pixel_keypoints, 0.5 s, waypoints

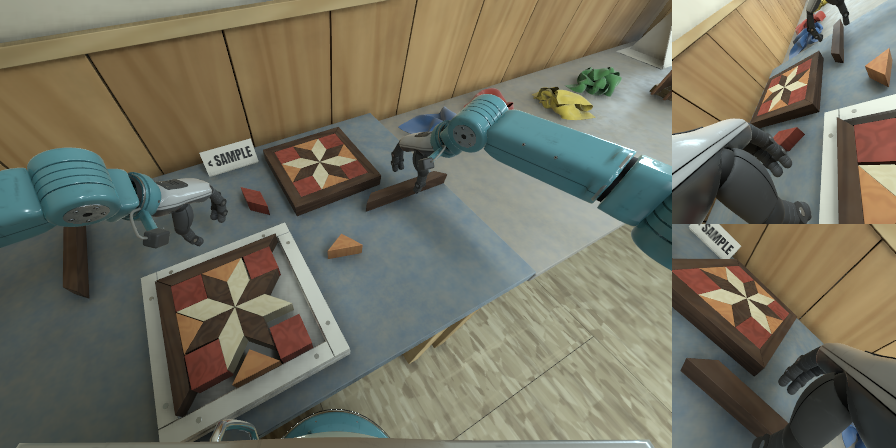R 164 -109 662, 0 61 79, -43 -72 55, 63, tips 15 8 125, 21 86 126, 4 86 126. L -236 6 533, 0 61 79, -39 73 -56, 43, tips 15 -18 124, 21 -76 125, 4 -76 125. Base. Camera 517, 0 -61 -80

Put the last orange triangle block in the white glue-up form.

R582361500581447497559410503t500500500i500500500m500500500 L212437495243523502283493488t500500500i500500500m500500500
